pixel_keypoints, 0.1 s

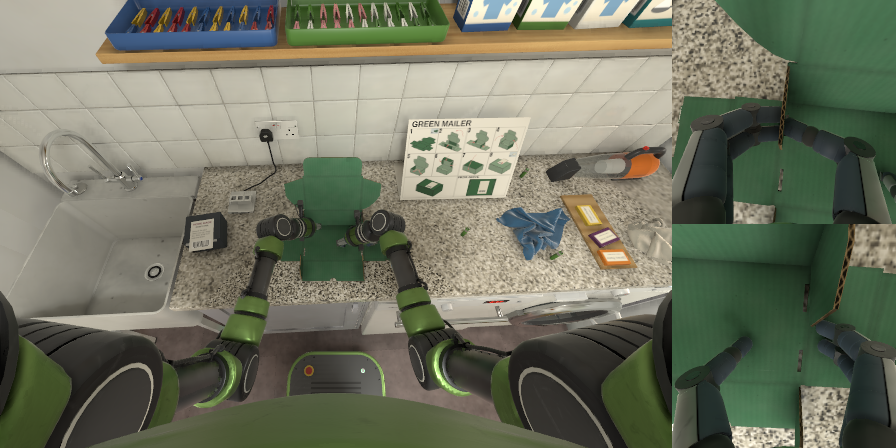R 70 67 973, -1 25 97, 99 -14 5, 71, tips 0 -44 145, 12 43 146, -12 45 145. L -115 5 978, -8 -5 100, 100 1 8, 0, tips 0 6 127, 12 -8 129, -12 -8 131. Base. Head 0 60. Camera 895, 0 -50 -86

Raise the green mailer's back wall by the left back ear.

R522521515508534513530530512t500500501i500500500m500497501 L467517510472508508463507507t500488493i500511494m500512492 B500500500
